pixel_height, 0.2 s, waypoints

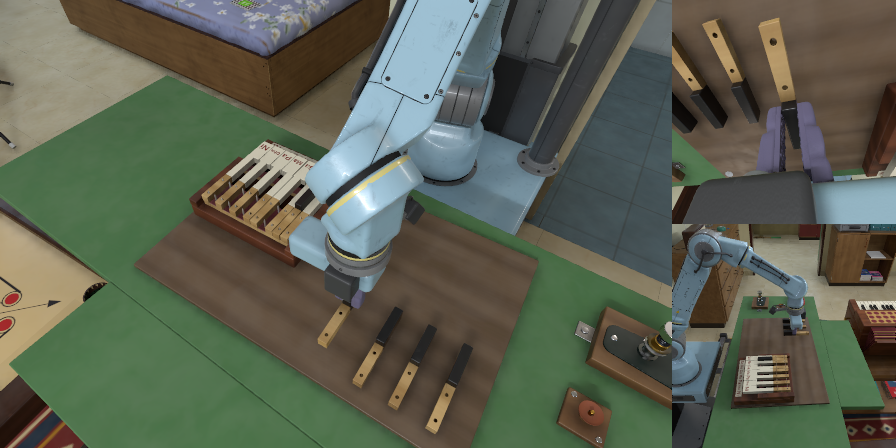R 28 443 261, 0 100 -1, -85 1 52, 11. Camera 520, 1 76 65, 100 -1 0

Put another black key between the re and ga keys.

R341265098501500500489
